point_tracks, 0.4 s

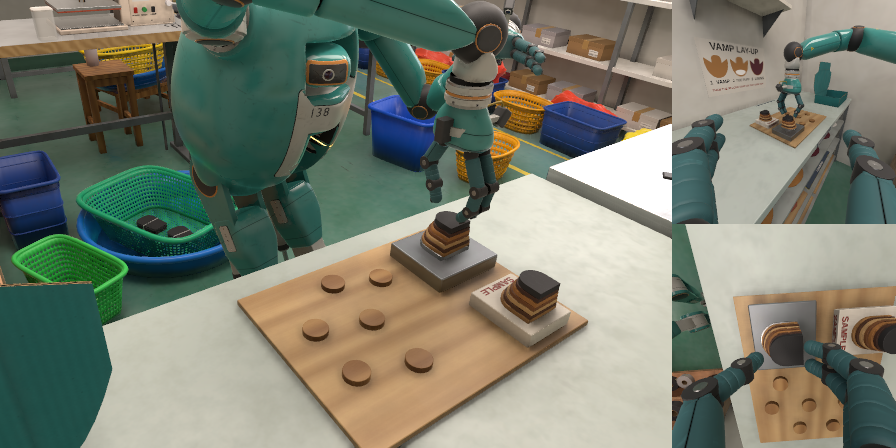R 167 -32 775, -2 86 51, 57 43 -70, 44, tips 0 -31 145, 12 30 147, -12 31 147. L 304 -307 1006, -29 55 -78, -96 -16 25, 126, tips 0 75 145, 12 -74 147, -12 -74 147. Base. Camera 482, 5 -85 -52
0: (462.9, 121.3, 0.714)
1: (435.2, 192.2, 0.797)
2: (467.5, 210.0, 0.752)
3: (0.000, -0.031, 0.145)
4: (0.012, 0.030, 0.147)
5: (-0.012, 0.031, 0.147)
10: (500.4, 41.5, 1.100)
11: (457.6, 56.2, 1.024)
12: (537.9, 62.9, 0.988)
13: (0.000, 0.075, 0.145)
14: (0.012, -0.074, 0.147)
15: (-0.012, -0.074, 0.147)
base: (0.000, 0.000, 0.000)

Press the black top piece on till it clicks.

0: (407.6, 71.9, 0.730)
1: (398.0, 153.2, 0.813)
2: (445.2, 159.8, 0.732)
3: (0.000, -0.049, 0.145)
4: (0.012, 0.048, 0.147)
5: (-0.012, 0.048, 0.147)
10: (500.2, 41.2, 1.100)
11: (457.4, 56.0, 1.024)
12: (537.7, 62.5, 0.988)
